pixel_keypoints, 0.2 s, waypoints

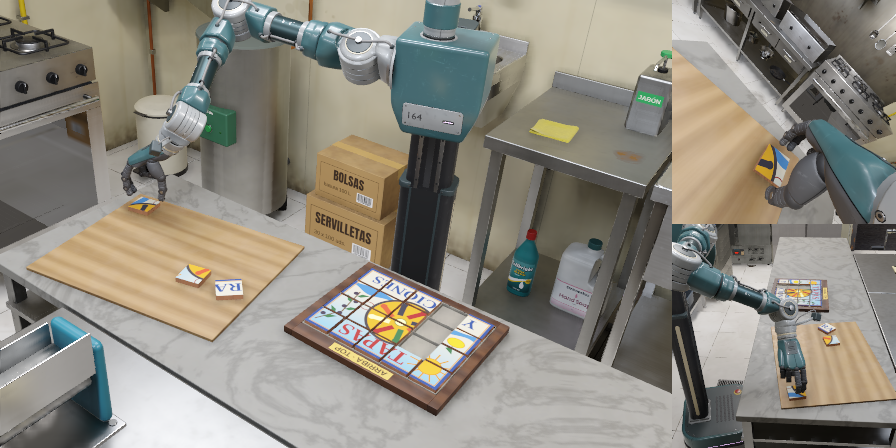R -447 -74 1689, -7 85 52, -95 -22 23, 63, tips 15 8 124, 24 86 125, 6 86 125, -10 41 66, -21 39 59. Base. Camera 897, 6 -85 -52

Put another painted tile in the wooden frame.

R304386505324460503292447507t500500500i500500500m500500500r500500500l500500500
